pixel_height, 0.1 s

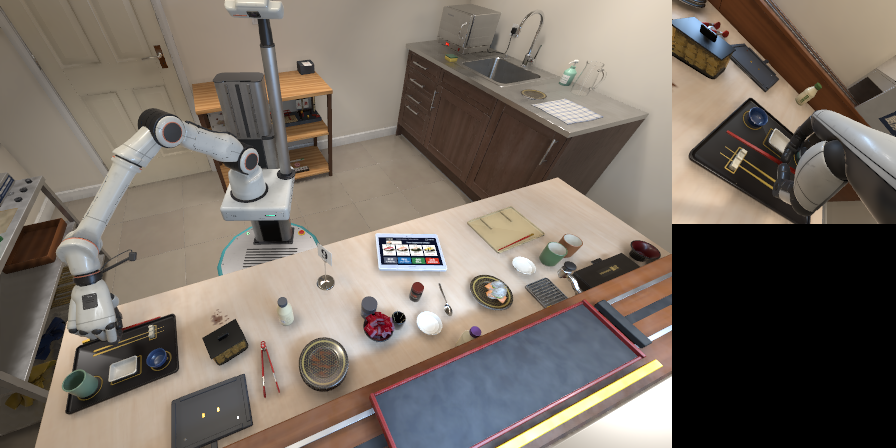R -680 908 409, -13 99 -4, 38 1 -93, 0, tips 24 56 154, 26 77 156, 10 64 88, -15 61 80, -31 59 72. Base. Camera 985, 0 72 70, 100 0 0

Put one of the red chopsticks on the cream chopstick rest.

R117333058513503492500t501505498i501496498m500500500r500500500l501500500
